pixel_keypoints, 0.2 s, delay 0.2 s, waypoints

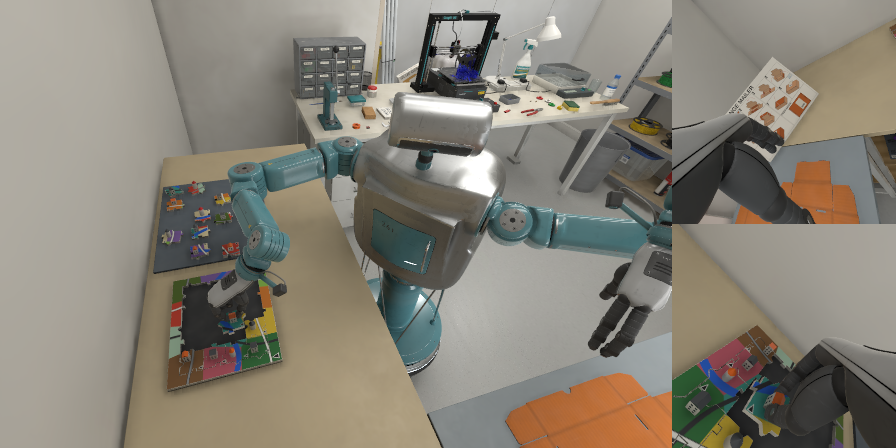R -244 215 779, -7 73 68, -93 20 -30, 4, tips 15 33 124, 16 58 126, 7 45 65. L 431 152 536, -5 73 68, 59 -53 62, 96, tips 15 12 123, 21 -106 124, 4 -106 125. Base. Camera 1578, 5 -73 -68

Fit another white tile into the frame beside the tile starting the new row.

R389603529401646524394648528t501507498i501494498m500500500 L816567501767602500761678500 B500500500
